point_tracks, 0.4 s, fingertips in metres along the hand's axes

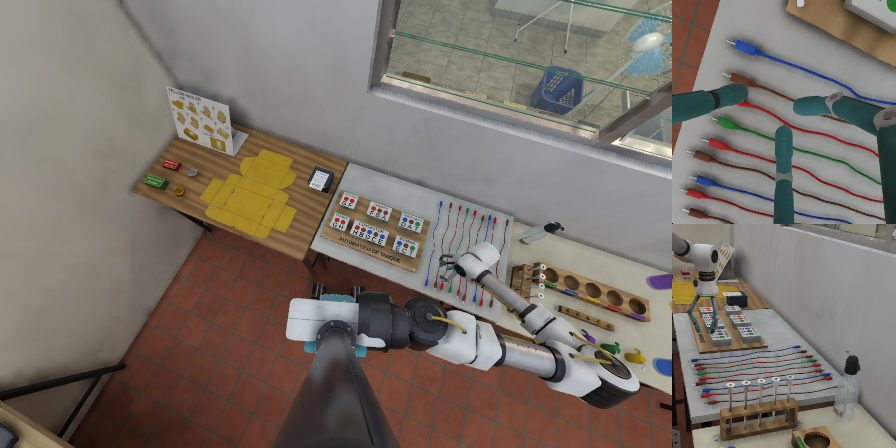R 500 205 1068, -1 33 94, 46 -84 30, 35, tips 0 -40 200, 14 8 199, -14 8 199. Base. Camera 1218, -1 -36 -93
0: (456.6, 263.2, 0.955)
1: (441.6, 273.0, 1.060)
2: (445.4, 262.3, 1.076)
3 thumb: (0.000, -0.040, 0.200)
4 index: (0.014, 0.008, 0.199)
5 middle: (-0.014, 0.008, 0.199)
base: (0.000, 0.000, 0.000)

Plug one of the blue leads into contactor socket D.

0: (455.1, 265.1, 0.952)
1: (441.2, 276.6, 1.053)
2: (443.8, 265.6, 1.073)
3 thumb: (0.000, -0.040, 0.199)
4 index: (0.013, 0.008, 0.199)
5 middle: (-0.013, 0.008, 0.199)
